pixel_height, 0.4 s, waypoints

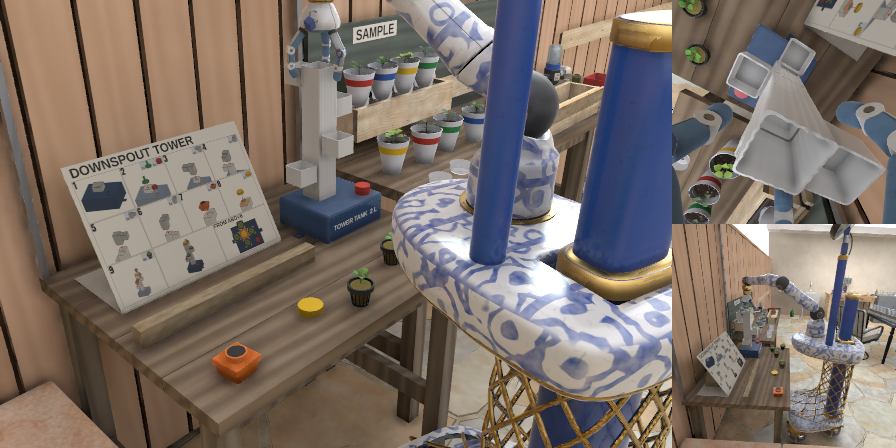R -37 328 1441, -3 100 0, -74 -2 68, 95, tips 0 -55 147, 49 28 147, -49 28 147. Base. Camera 710, 0 45 90, 100 0 0

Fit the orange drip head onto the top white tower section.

R316045438500500500505t500497500i501501500m498501501
